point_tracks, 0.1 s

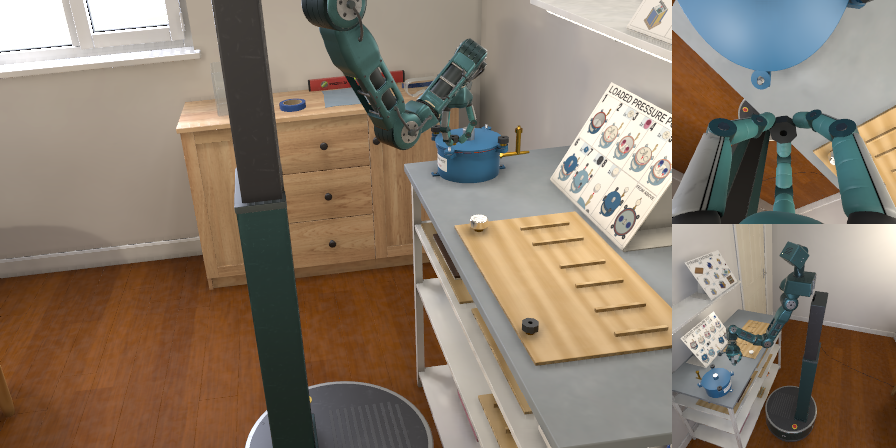R 313 -228 1807, 8 89 44, 45 36 -82, 25, tips 0 -21 152, 18 10 152, -18 10 151. Base. Camera 782, -8 -89 -45
0: (452.3, 93.3, 1.754)
1: (447.4, 135.1, 1.825)
2: (457.3, 139.5, 1.788)
3: (0.000, -0.021, 0.152)
4: (0.018, 0.010, 0.152)
5: (-0.018, 0.010, 0.151)
base: (0.000, 0.000, 0.000)

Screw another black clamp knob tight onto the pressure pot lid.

0: (449.0, 88.8, 1.788)
1: (445.1, 130.8, 1.853)
2: (452.6, 133.4, 1.830)
3: (0.000, -0.007, 0.146)
4: (0.001, 0.000, 0.143)
5: (-0.001, 0.001, 0.142)
